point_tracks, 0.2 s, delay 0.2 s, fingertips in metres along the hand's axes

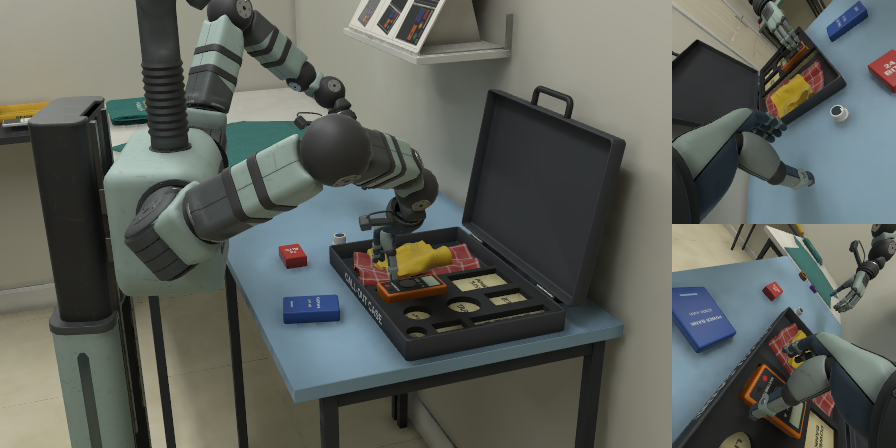R 87 75 1429, -2 94 35, -25 -35 90, 81, tips 12 -8 104, 17 84 106, 3 87 105, -11 87 102. L 39 -95 1758, 2 93 36, -61 -27 74, 66, tips 13 0 105, 17 -79 105, 3 -79 105, -11 -79 102. Base. Camera 1484, -2 -93 -37
0: (387.2, 201.5, 1.387)
1: (393.6, 277.2, 1.384)
2: (375.9, 254.8, 1.475)
3 thumb: (0.012, -0.008, 0.104)
4 index: (0.017, 0.084, 0.106)
5 middle: (0.003, 0.087, 0.105)
6 ring: (-0.011, 0.087, 0.102)
10: (352.2, 125.2, 1.715)
11: (340.9, 174.6, 1.790)
12: (365.8, 183.8, 1.726)
13 thumb: (0.013, 0.000, 0.105)
14 index: (0.017, -0.079, 0.105)
15 middle: (0.003, -0.079, 0.105)
16 ring: (-0.011, -0.079, 0.102)
base: (0.000, 0.000, 0.000)

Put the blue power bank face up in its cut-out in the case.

0: (348.0, 205.4, 1.382)
1: (348.6, 281.7, 1.379)
2: (341.8, 258.1, 1.472)
4 index: (0.017, 0.087, 0.105)
6 ring: (-0.011, 0.088, 0.102)
10: (352.3, 125.3, 1.715)
11: (341.1, 174.7, 1.790)
12: (365.9, 183.8, 1.726)
13 thumb: (0.012, 0.000, 0.105)
15 middle: (0.003, -0.079, 0.106)
